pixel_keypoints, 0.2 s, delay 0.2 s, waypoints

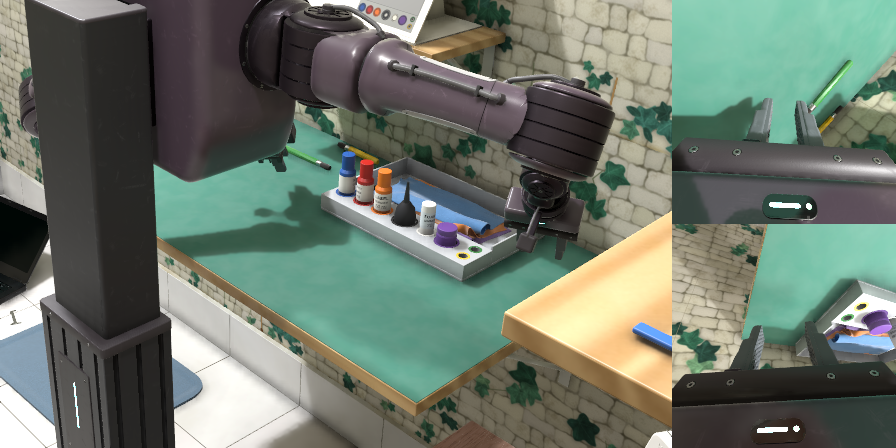R 325 36 1504, 14 54 83, -94 -20 29, 47. L -109 -129 1885, 15 48 87, 7 -88 47, 25. Base. Camera 852, 5 -88 -48

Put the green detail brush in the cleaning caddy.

R706470500 L444344515453385513448411513 B500500500
